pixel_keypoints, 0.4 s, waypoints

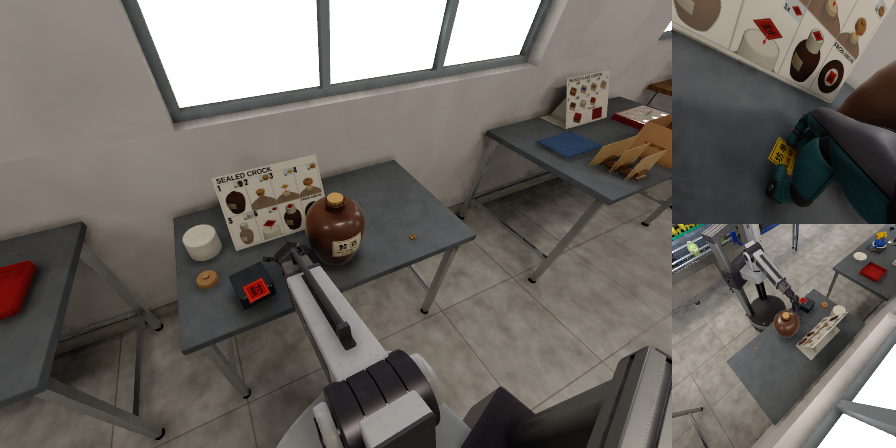R -149 164 1097, 1 72 69, 13 -69 71, 12, tips 17 25 104, 18 70 103, 6 33 78, -8 29 71, -16 31 61. Base. Head -42 45. Camera 885, 0 -71 -70

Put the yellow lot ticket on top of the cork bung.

R457527491459561495461556487t500504499i500496500m500499494r500500495l501500499 B500500500
